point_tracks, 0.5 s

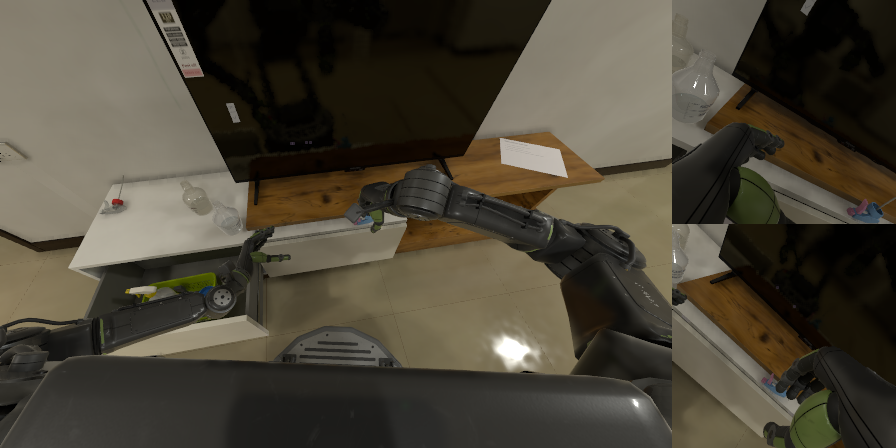R 82 -10 551, 0 57 82, -31 -78 54, 34, tips 15 22 125, 21 71 125, 4 71 125, -12 71 121, -27 74 109. L -175 58 688, 79 -22 57, 54 69 -48, 96, tips 15 11 123, 21 -104 125, 4 -104 125, -13 -105 122, -28 -102 104. Base. Camera 1140, 0 -57 -82
0: (376.2, 183.7, 0.453)
1: (373.5, 227.7, 0.537)
2: (364.7, 210.5, 0.566)
3: (0.015, 0.022, 0.125)
4: (0.021, 0.071, 0.125)
5: (0.004, 0.071, 0.125)
6: (-0.012, 0.071, 0.121)
7: (-0.027, 0.074, 0.109)
10: (236.1, 254.0, 0.619)
11: (285.6, 256.6, 0.660)
12: (269.4, 228.6, 0.716)
13: (0.015, 0.011, 0.123)
14: (0.021, -0.104, 0.125)
15: (0.004, -0.104, 0.125)
16: (-0.013, -0.105, 0.122)
17: (-0.028, -0.102, 0.104)
base: (0.000, 0.000, 0.000)

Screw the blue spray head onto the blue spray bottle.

0: (375.9, 183.7, 0.453)
1: (373.3, 227.7, 0.537)
2: (364.5, 210.4, 0.566)
3: (0.015, 0.021, 0.125)
5: (0.004, 0.072, 0.125)
6: (-0.012, 0.071, 0.122)
10: (235.9, 254.0, 0.619)
11: (285.5, 256.6, 0.660)
12: (269.3, 228.6, 0.716)
14: (0.021, -0.105, 0.125)
15: (0.004, -0.105, 0.125)
17: (-0.028, -0.102, 0.103)
base: (0.002, -0.025, -0.012)
